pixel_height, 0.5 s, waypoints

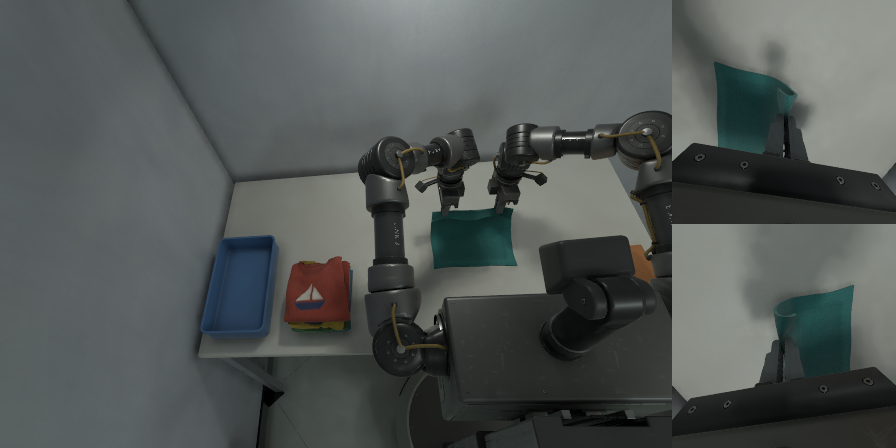R 367 978 665, 0 99 -10, -3 -10 -99, 5. L 205 978 670, -1 99 -11, 4 11 99, 4. Base. Camera 1074, -12 83 55, 99 14 0

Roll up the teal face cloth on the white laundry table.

R494204068529500501502 L442207068529500496497
